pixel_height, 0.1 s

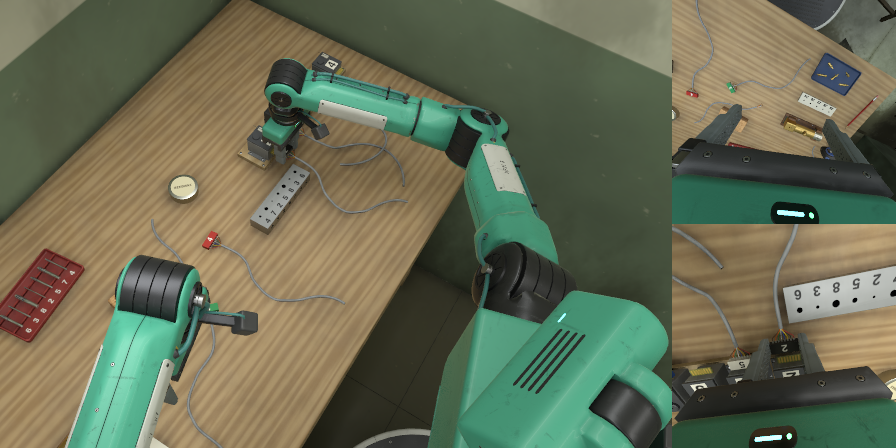R -37 1138 838, 0 100 -1, -51 -1 -86, 37. L -152 869 290, 0 100 0, -26 0 -96, 110. Base. Camera 1184, 5 86 50, 100 -6 0

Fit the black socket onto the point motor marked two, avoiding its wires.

R284150043501500500490 L185354315500500500500 B500500500
